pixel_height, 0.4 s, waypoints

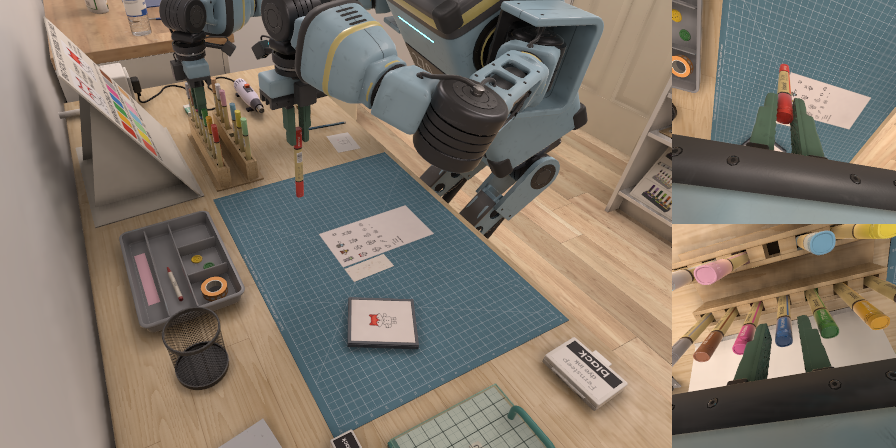R -314 507 1011, -1 100 0, 46 0 -89, 29. L -65 424 738, 0 100 0, 85 0 53, 15. Base. Camera 652, 1 65 76, 100 -1 0

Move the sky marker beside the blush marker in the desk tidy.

R200092180500501499500 L297135227500500500485 B500500500
